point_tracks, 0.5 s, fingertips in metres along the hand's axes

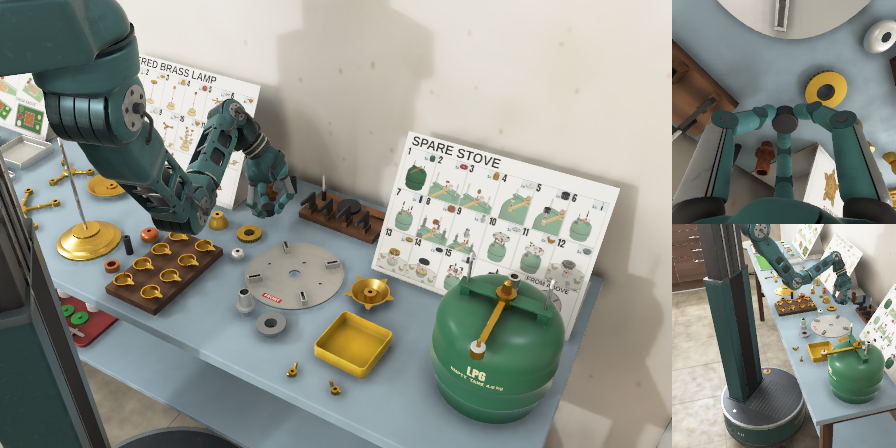R -154 -38 1496, 1 77 63, -99 -7 10, 26, tips 0 -19 152, 19 11 152, -20 12 152. Base. Camera 928, 0 -80 -61
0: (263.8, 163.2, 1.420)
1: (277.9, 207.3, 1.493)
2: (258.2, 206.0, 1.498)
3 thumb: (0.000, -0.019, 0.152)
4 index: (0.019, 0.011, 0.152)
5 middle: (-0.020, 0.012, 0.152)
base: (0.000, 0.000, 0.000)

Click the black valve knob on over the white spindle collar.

0: (283.9, 173.4, 1.300)
1: (295.1, 220.9, 1.373)
2: (281.0, 219.1, 1.379)
3 thumb: (0.000, -0.012, 0.149)
4 index: (0.010, 0.006, 0.148)
5 middle: (-0.011, 0.007, 0.148)
